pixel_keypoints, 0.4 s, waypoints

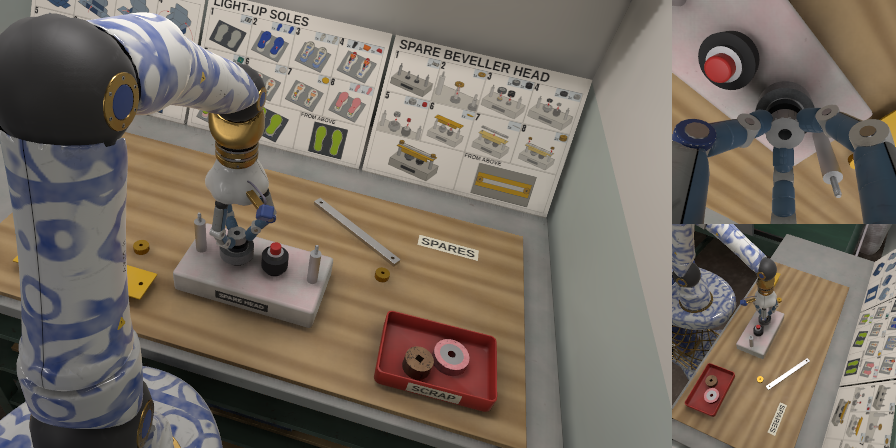R -159 14 850, -12 73 67, -99 -6 -12, 22, tips 0 -19 145, 17 10 146, -16 9 145. Base. Camera 721, 13 -73 -67

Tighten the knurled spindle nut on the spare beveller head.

R400423499405518487397503510t500517491i477487485m522489487 B500500500
